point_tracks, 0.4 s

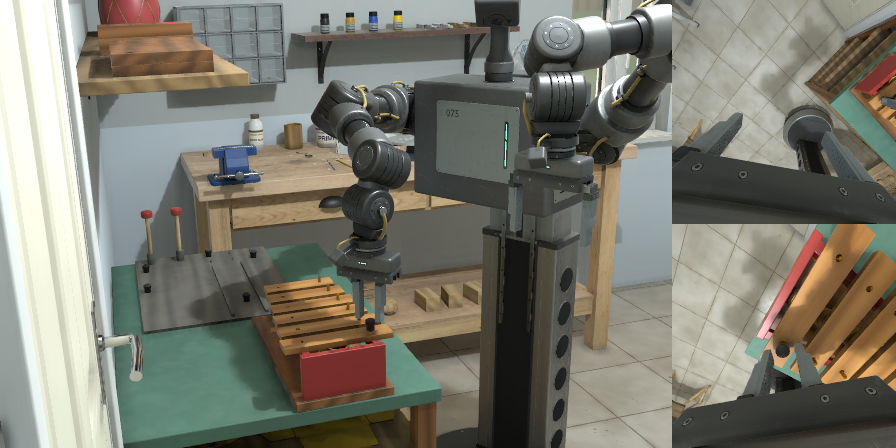R 63 166 1460, 3 95 30, -88 -12 47, 30. L 334 10 1219, 3 96 29, -72 -18 67, 110. Base. Camera 740, -3 -96 -29
0: (367.5, 251.1, 1.425)
1: (380.7, 314.0, 1.448)
2: (356.6, 309.4, 1.472)
10: (552.8, 154.0, 1.184)
11: (512.5, 221.8, 1.263)
12: (587.6, 237.6, 1.176)
base: (0.000, 0.000, 0.000)

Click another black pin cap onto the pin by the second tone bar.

0: (346.6, 231.9, 1.471)
1: (362.5, 294.0, 1.490)
2: (334.1, 287.9, 1.524)
10: (552.6, 154.0, 1.184)
11: (512.3, 221.8, 1.263)
12: (587.4, 237.6, 1.176)
